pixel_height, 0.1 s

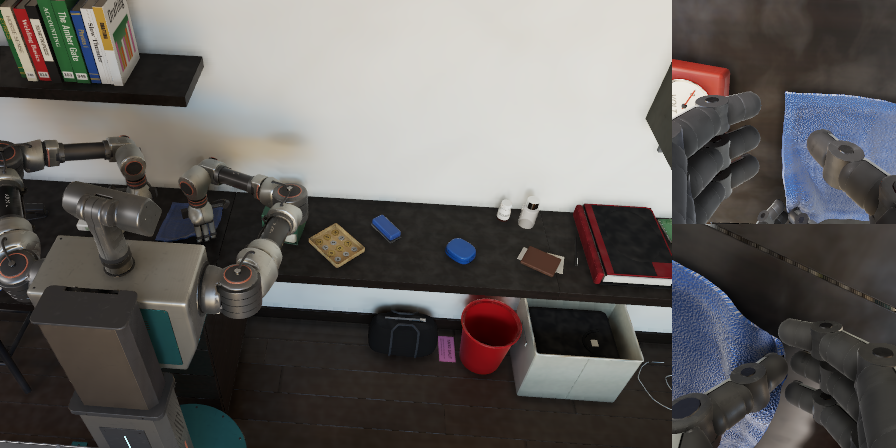R -408 1442 1373, 0 100 0, 41 0 -91, 1, tips 0 -7 143, 23 6 145, 0 12 147, -23 7 145. L -581 1362 1369, 0 100 0, 11 0 99, 29, tips 0 24 145, 23 -23 146, 0 -23 146, -23 -23 146. Base. Camera 1476, 1 71 70, 100 -2 0

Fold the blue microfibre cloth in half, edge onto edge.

R204234036500500500525t500482502i500516502m500511500r500516502 L146217113500500500501t500500500i500500500m500500500r500500500 B500500500
